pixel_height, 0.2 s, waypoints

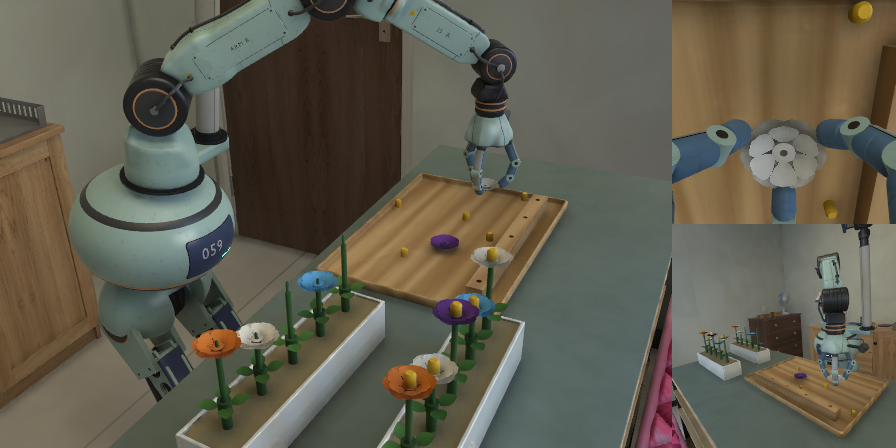R 290 625 1359, 1 100 0, 49 0 -87, 50, tips 0 -33 147, 28 16 147, -29 16 147. Base. Camera 699, -2 46 89, 100 3 0

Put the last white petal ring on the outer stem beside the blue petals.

R476178098500495501485t500502499i498499500m503498499 B500500500
